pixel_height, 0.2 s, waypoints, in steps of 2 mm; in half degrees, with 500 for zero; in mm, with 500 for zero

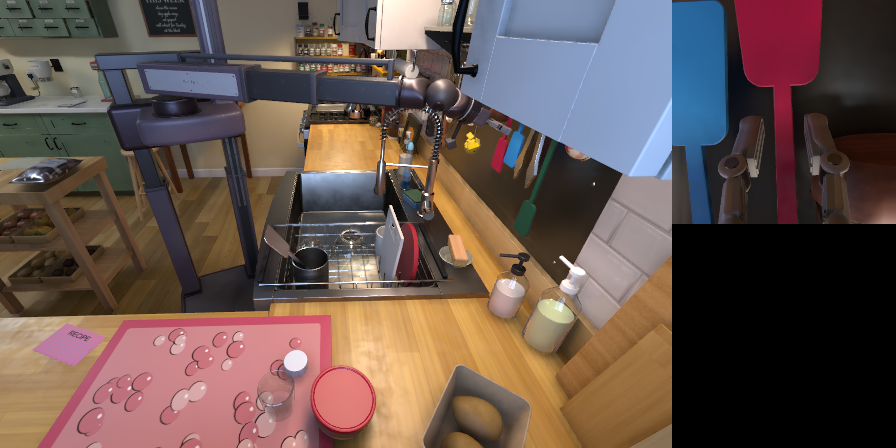R 434 230 807, 91 42 1, -2 1 100, 25. Camera 1517, 0 55 84, 100 0 0

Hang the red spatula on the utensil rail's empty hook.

R491128643500500500500
